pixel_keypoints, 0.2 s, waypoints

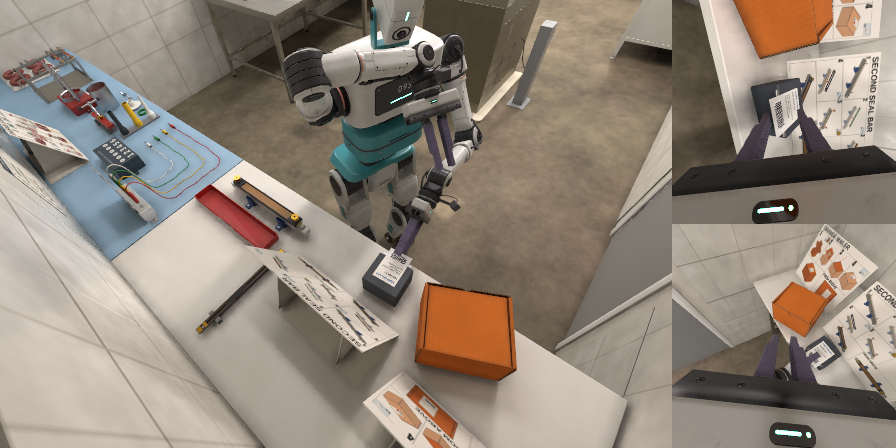R 277 -154 818, 30 94 17, -95 31 -1, 20. L 202 87 1004, -45 89 4, -39 -15 -91, 50. Base. Camera 975, -11 -58 -81

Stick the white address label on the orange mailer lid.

R595338500 L581489500562540519565540483
